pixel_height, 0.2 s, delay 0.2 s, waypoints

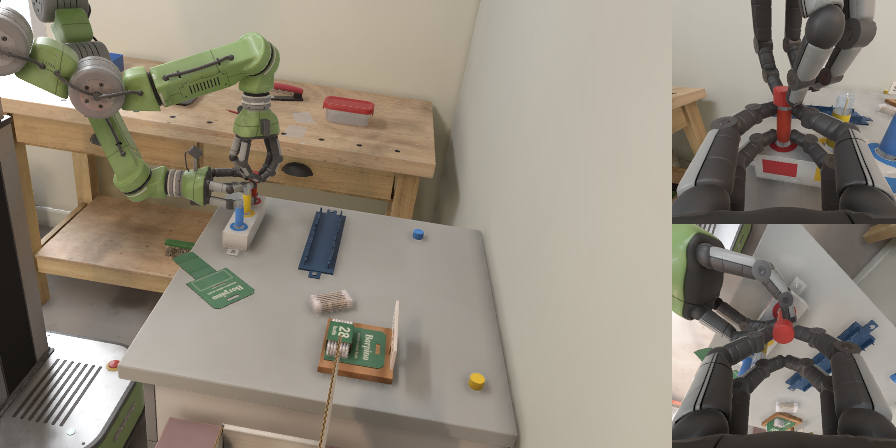R -109 567 1165, 6 99 -9, 86 -1 51, 17, tips 18 -16 146, 18 17 146, -18 6 142, -18 -5 142. L -122 610 1181, 100 -1 3, 3 0 -100, 11, tips 18 13 145, 18 -13 146, -18 -13 146, -18 13 146. Base. Camera 679, 6 50 87, 99 -11 0

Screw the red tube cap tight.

R252175111500552500486t500519491i500471486m500487493r500515492 L250188068500500501489t500482491i500526487m500528485r500472485 B500500500
